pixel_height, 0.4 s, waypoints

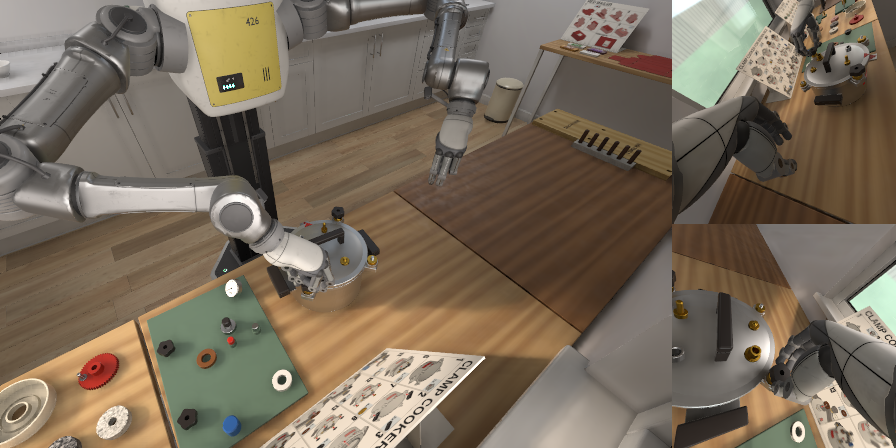R -48 545 371, -1 100 0, 99 2 -14, 25, tips 15 30 134, 26 71 135, 7 70 135, -11 47 60. L 268 471 654, 0 100 0, 30 0 96, 32, tips 15 -27 135, 26 -74 136, 7 -75 136, -11 -43 71. Base. Camera 703, 1 71 71, 100 -2 0

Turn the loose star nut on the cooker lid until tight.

R307280160499579498486t500504499i499498500m500497500r500498500 L436173232500500500499t500500500m500500500r500500500 B500500500
